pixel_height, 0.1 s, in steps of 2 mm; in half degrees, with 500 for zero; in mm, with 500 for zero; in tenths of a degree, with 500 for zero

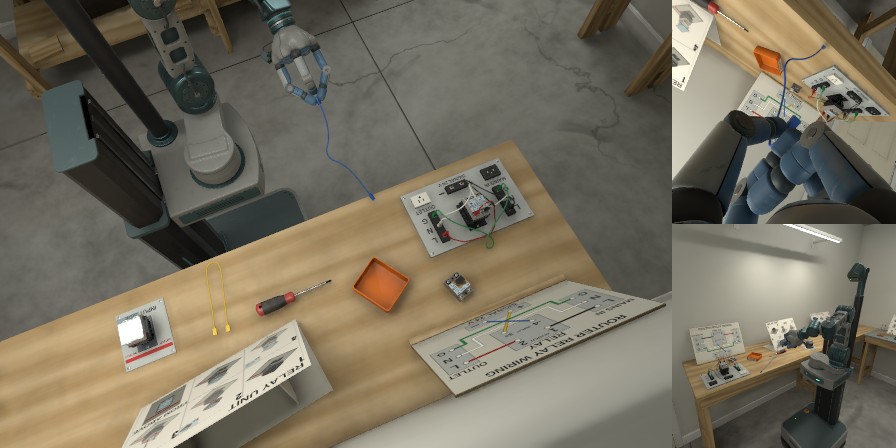R -110 856 673, 39 57 -72, 92 -17 36, 0, tips 0 -9 157, -23 0 98, 0 10 155, 12 0 135. Base. Camera 1996, -7 92 38, 100 7 0

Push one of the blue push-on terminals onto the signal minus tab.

R316091573500500501501t500511494i499500501m500488493r502500499 B500500500
